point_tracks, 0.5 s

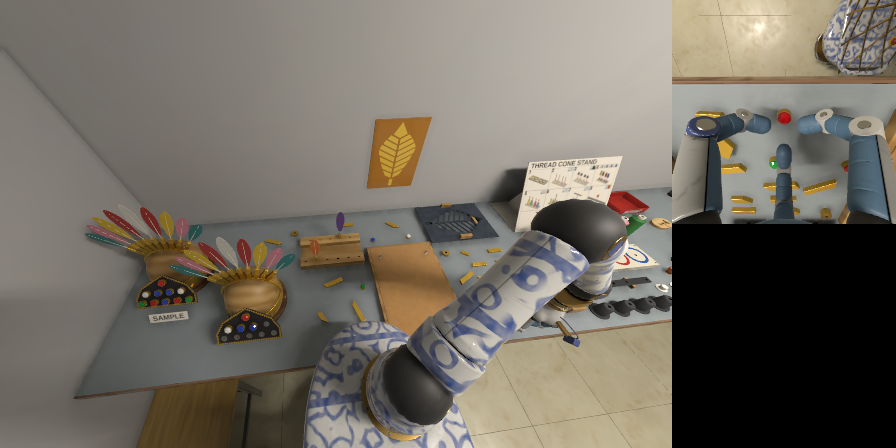R 586 305 709, 0 67 75, -92 -30 27, 33, tips 0 -24 133, 21 12 132, -21 12 132. Base. Camera 1609, 0 -67 -74
0: (546.4, 304.3, 0.620)
1: (529.4, 322.8, 0.702)
2: (510.5, 315.9, 0.717)
3: (0.000, -0.024, 0.133)
4: (0.021, 0.012, 0.132)
5: (-0.021, 0.012, 0.132)
base: (0.000, 0.000, 0.000)

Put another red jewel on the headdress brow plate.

0: (541.6, 306.9, 0.633)
1: (525.5, 324.7, 0.716)
2: (507.1, 317.9, 0.730)
